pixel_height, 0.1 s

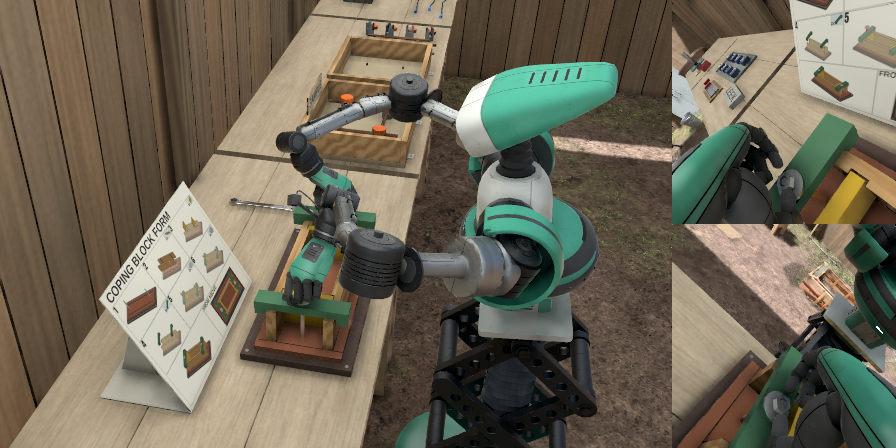R 25 1014 1541, 1 100 -1, 100 -1 -5, 15, tips 17 26 106, 17 68 108, 7 44 74, -10 41 66, -22 39 59. L -44 1012 1205, -2 100 -1, 55 2 84, 15, tips 17 -26 106, 17 -68 108, 6 -44 74, -10 -40 66, -21 -39 60. Base. Camera 1148, 1 56 83, 100 -3 0

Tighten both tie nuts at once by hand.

R335211134501500500501t501500501i500500500m499499499r500500500l500500499 L302298136500500499501t500500500i500500500m500500500r500500499l500500500 B500500500
